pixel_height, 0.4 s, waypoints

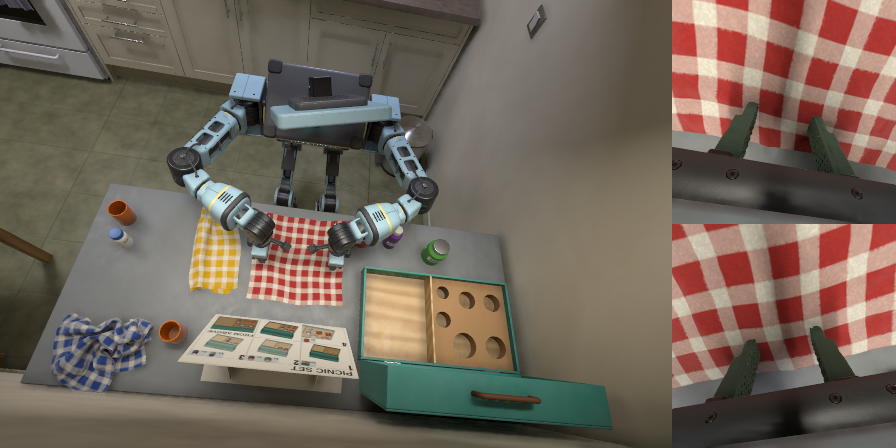R -106 1096 401, 0 100 0, -9 0 -100, 54. L 139 1096 384, 1 100 1, 8 -1 100, 54. Base. Camera 1111, 12 90 43, 99 -13 0

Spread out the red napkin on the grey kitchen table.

R263251015500498500500 L333259015500500500500 B500500500
